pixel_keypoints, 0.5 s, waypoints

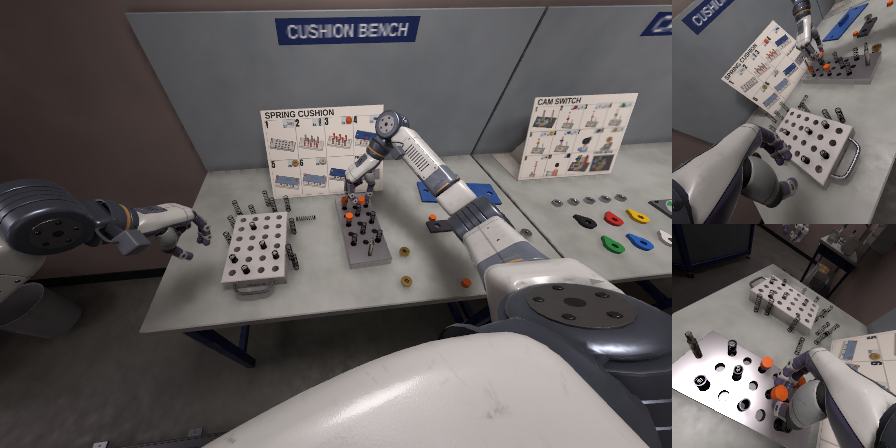R 80 -80 705, 16 74 65, -98 21 1, 15, tips 14 31 124, 24 61 125, 6 61 125, -10 43 56, -22 42 51. L -300 49 477, 0 65 76, -37 71 -61, 25, tips 15 -27 124, 24 -67 125, 6 -67 126, -10 -40 66, -21 -39 59. Base. Camera 586, 0 -65 -76

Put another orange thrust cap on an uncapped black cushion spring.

R514411511523461511516462511t501513496i498492497m501495497r500500500l501499500 L326473499350547495368519503t500500500i500500500m500500499r500500500l500500499 B500500500
